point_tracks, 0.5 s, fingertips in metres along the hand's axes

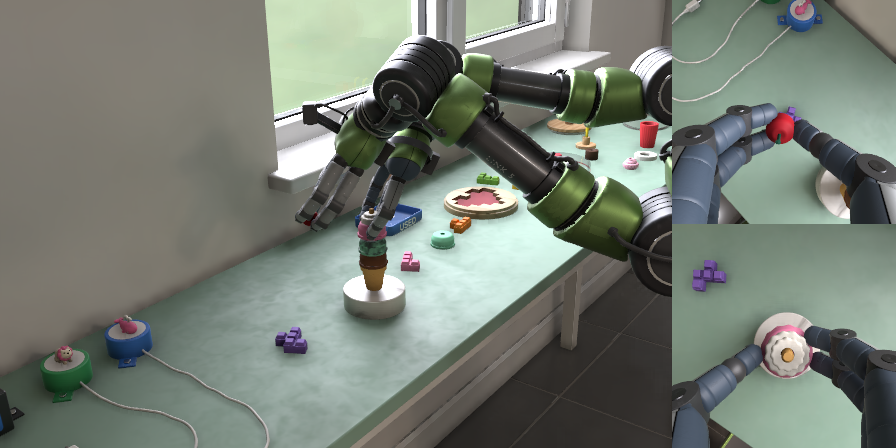R 56 -3 1147, -38 84 38, 3 -40 91, 33, tips 0 -25 145, 12 24 147, -12 27 147. L -31 -15 1007, -53 78 32, 0 -38 92, 10, tips 0 14 144, 12 -14 146, -12 -13 146. Camera 573, -5 -92 -38
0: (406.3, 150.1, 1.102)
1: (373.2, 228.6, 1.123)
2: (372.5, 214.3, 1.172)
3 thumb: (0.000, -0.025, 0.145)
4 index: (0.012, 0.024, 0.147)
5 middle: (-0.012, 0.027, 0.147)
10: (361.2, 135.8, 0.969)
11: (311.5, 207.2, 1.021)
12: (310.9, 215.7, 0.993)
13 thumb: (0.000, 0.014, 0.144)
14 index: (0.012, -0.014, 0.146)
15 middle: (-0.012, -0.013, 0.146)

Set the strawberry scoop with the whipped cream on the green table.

0: (416.3, 109.0, 1.083)
1: (382.3, 187.7, 1.111)
2: (381.6, 178.4, 1.146)
3 thumb: (0.000, -0.016, 0.143)
4 index: (0.012, 0.017, 0.145)
5 middle: (-0.012, 0.018, 0.145)
10: (361.3, 135.8, 0.969)
11: (311.5, 208.6, 1.017)
12: (311.1, 214.2, 0.998)
13 thumb: (0.000, -0.009, 0.133)
14 index: (0.012, 0.008, 0.136)
15 middle: (-0.012, 0.007, 0.137)
